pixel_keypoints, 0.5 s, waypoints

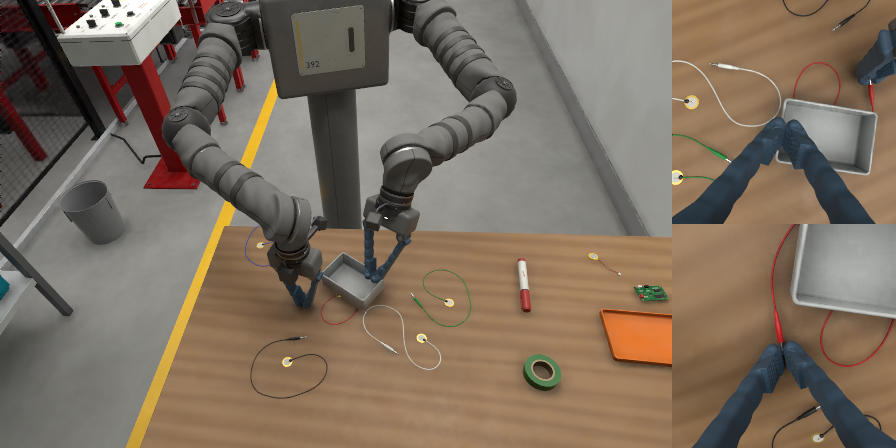R -70 164 941, 7 69 72, 92 23 -31, 2. L 80 104 892, -19 88 44, -77 -41 49, 0. Camera 806, -7 -69 -72

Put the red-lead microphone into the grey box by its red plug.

R460559500464609499471611501 L552501499532573501542582498
